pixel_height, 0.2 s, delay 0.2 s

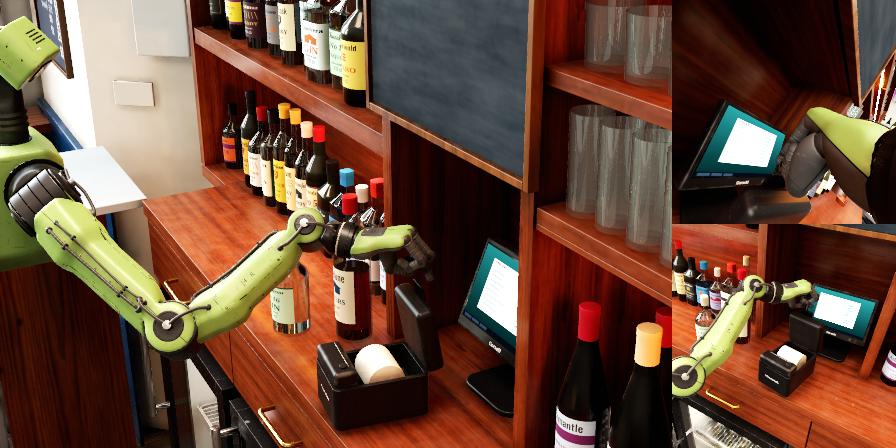R 129 768 1603, 64 75 -18, 72 -67 -20, 0, tips 21 44 80, 18 47 124, 6 44 75, -10 40 66. Camera 1004, -1 38 92, 100 4 0

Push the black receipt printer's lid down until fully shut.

R415291209500500501500t500500500i500501501m500500500r500501501
